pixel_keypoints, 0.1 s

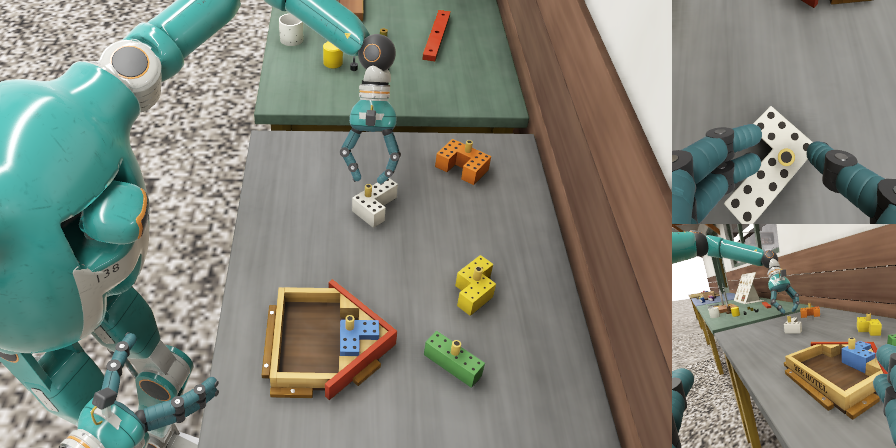R -242 204 1026, 51 -56 65, 86 41 -32, 126, tips 0 -75 146, 12 74 147, -12 74 147. L 67 -98 1422, -5 98 21, -99 -8 15, 32, tips 0 25 146, 12 -24 147, -12 -24 147. Base. Camera 1033, 0 -70 -71

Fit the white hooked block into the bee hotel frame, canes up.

R272803500 L534340506517429507545431506t500500500i500500500m500499500 B500500500
